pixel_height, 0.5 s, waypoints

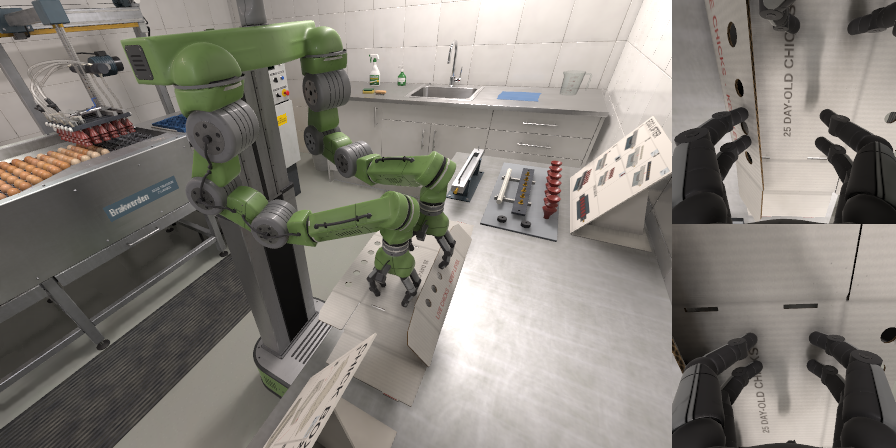R 104 605 539, 0 100 1, -86 0 51, 57, tips 19 -37 147, 18 36 147, -18 35 147, -18 -35 147. L 207 565 630, 1 100 -1, -86 1 51, 79, tips 18 48 147, 18 -48 146, -18 -47 146, -18 47 146. Base. Camera 623, -4 57 82, 100 8 0

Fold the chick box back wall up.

R391292013500500500499t499500499i500499501m500501501r500494501 L441257068500500498507t500506500i500497501m500496501r500507500 B500500500
